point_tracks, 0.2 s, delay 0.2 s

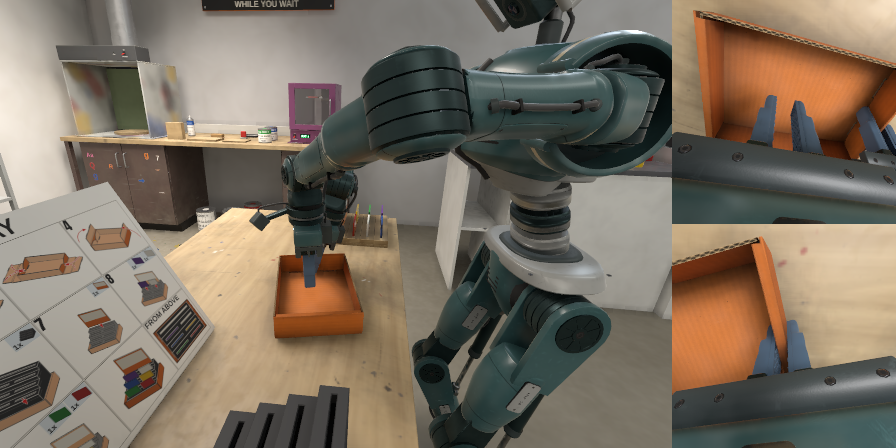R -55 100 808, -29 90 31, -11 -36 93, 9. L -52 104 655, 2 92 39, -12 -39 91, 18. Base. Camera 399, 2 -93 -36
0: (326.5, 219.5, 0.770)
1: (312.6, 267.7, 0.794)
2: (312.0, 262.0, 0.821)
10: (305.4, 219.3, 0.608)
11: (308.0, 271.1, 0.672)
12: (309.1, 281.5, 0.637)
base: (0.000, 0.000, 0.000)

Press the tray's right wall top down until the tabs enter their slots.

0: (326.0, 221.3, 0.772)
1: (311.5, 268.8, 0.797)
2: (311.0, 263.4, 0.822)
10: (280.6, 205.4, 0.655)
11: (296.1, 249.0, 0.731)
12: (296.6, 254.8, 0.715)
